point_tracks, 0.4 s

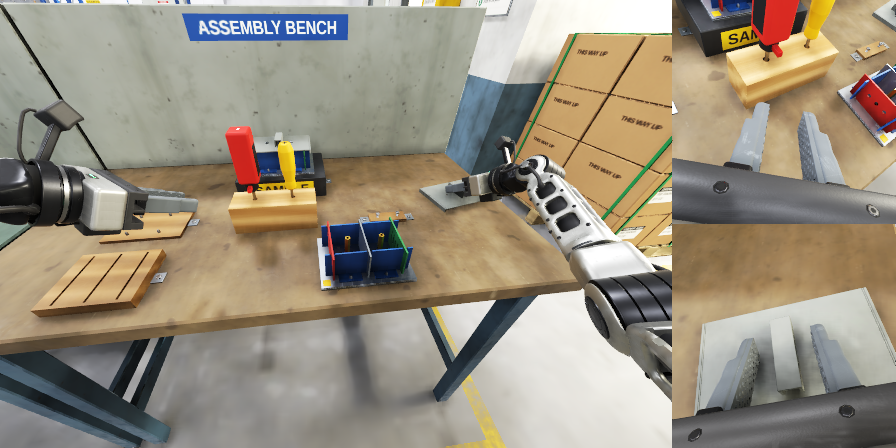R 341 -103 680, -29 -3 96, 94 -22 27, 46. L -242 -35 383, 46 -2 89, 84 34 -42, 27. Base. Camera 373, 0 -78 -63
0: (496.8, 180.0, 0.565)
1: (447.6, 188.2, 0.671)
2: (466.5, 184.0, 0.689)
10: (72.8, 194.2, 0.276)
11: (189.4, 205.3, 0.373)
12: (172.5, 196.3, 0.393)
base: (0.000, 0.000, 0.000)

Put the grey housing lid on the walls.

0: (496.9, 180.1, 0.565)
1: (453.5, 187.0, 0.676)
2: (460.9, 185.4, 0.683)
10: (72.7, 194.3, 0.276)
11: (189.4, 205.3, 0.373)
12: (172.5, 196.3, 0.393)
